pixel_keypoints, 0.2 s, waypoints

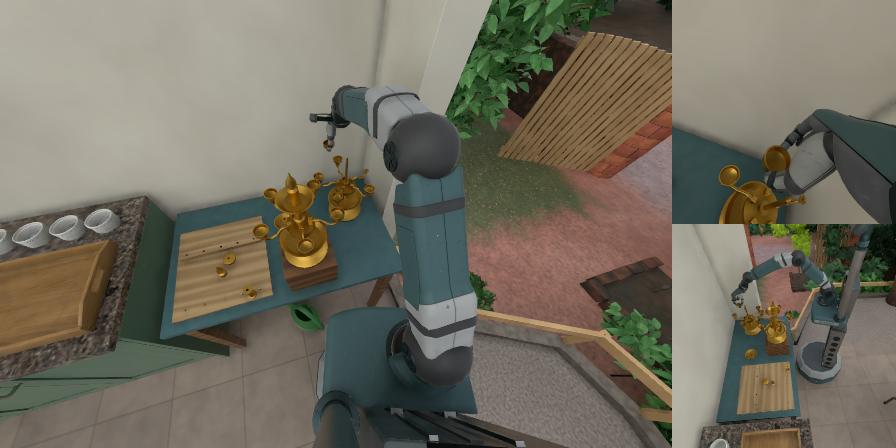R -24 -296 813, -17 56 81, -3 -82 57, 23, tips 15 20 124, 15 73 125, 6 45 63. Base. Head 3 56. Camera 895, 0 -56 -83

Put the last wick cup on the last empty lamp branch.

R515333541507382543507375532t499511498i501489498m500500500 B500500500
